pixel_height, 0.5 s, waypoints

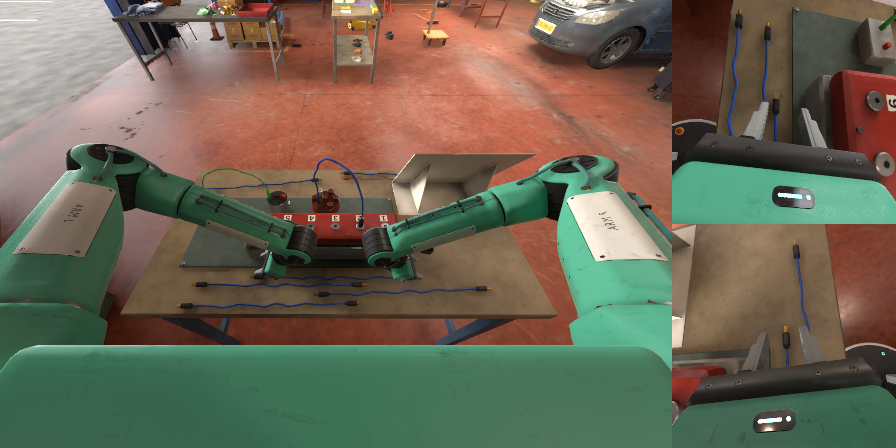R 238 611 297, 66 75 10, 8 6 -100, 44. L -220 607 309, -66 74 14, 12 -7 99, 44. Base. Head 0 53. Camera 710, 0 80 60, 100 0 0

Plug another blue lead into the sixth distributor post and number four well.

R412269062505511483500 L253269063505484516500 B500500500
